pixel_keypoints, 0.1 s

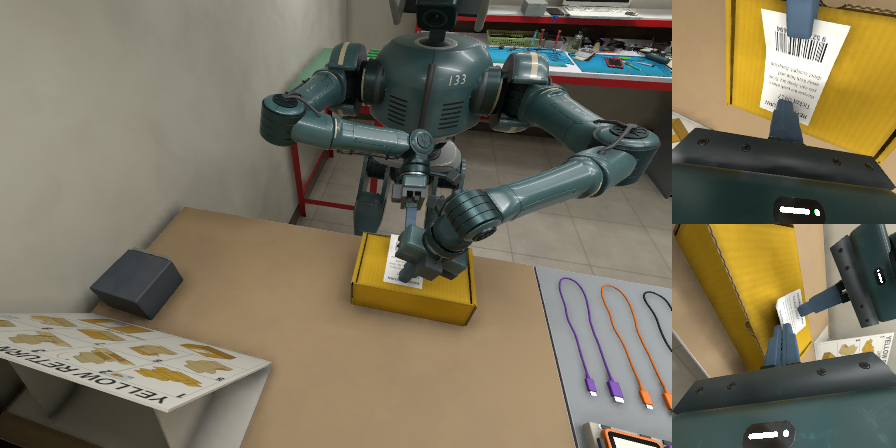R 157 28 671, -12 98 -17, -17 -19 -97, 0. L 137 101 618, -29 55 79, 92 39 7, 0. Base. Camera 606, -2 -71 -71

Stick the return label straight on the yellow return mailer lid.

R576438498571519499572517499 L601534507573581507562574506 B500500500
